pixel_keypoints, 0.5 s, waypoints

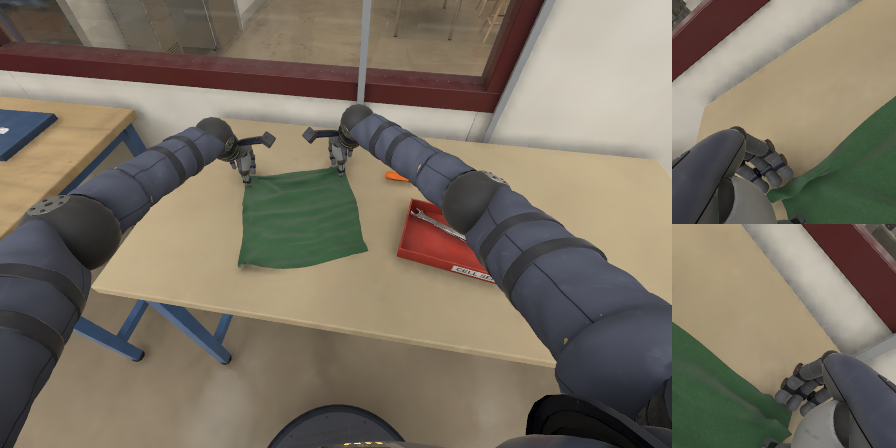R 5 -162 840, 0 64 77, -25 -74 62, 36, tips 15 21 124, 21 72 125, 4 72 125, -13 73 121, -28 75 109. L -235 -131 815, 0 64 77, 7 77 -64, 36, tips 15 -21 124, 21 -72 126, 4 -72 125, -12 -72 122, -27 -75 109. Base. Camera 585, 0 -62 -79

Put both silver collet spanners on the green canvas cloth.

R503337456504406463500390459t500500500i500500500m500500500r500500500l500500500 L397353464407424468410404469t500501500i500499500m500500500r500498500l500499500
